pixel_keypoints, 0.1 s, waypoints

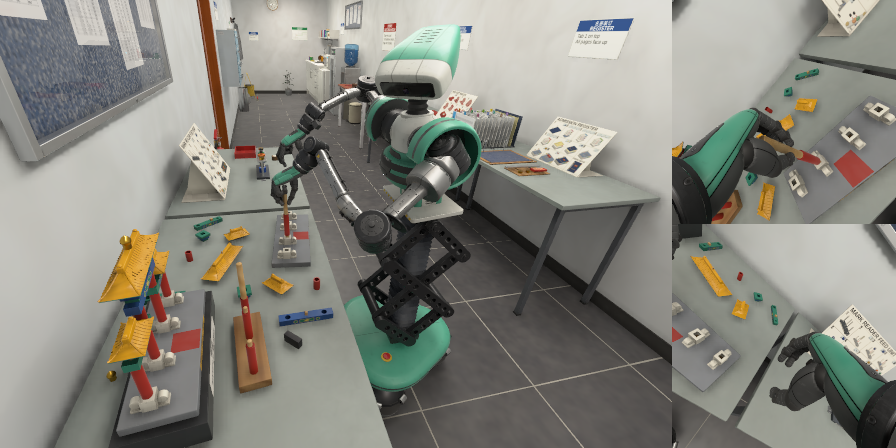R -184 -252 1327, -3 87 50, -95 12 -28, 41, tips 15 19 124, 24 75 125, 6 75 125, -10 40 66, -21 39 59. L -171 -77 1088, -5 88 48, 100 8 -5, 6, tips 16 -36 124, 24 -57 126, 6 -56 125, -10 -43 56, -22 -42 51. Base. Camera 672, 3 -87 -50

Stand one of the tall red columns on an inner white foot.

R454364499460407498448408501t500500500i500499500r500500499l499500499 L448419503452469504447468503t500489496i499504499m500506497r500501500l501500500 B500500500
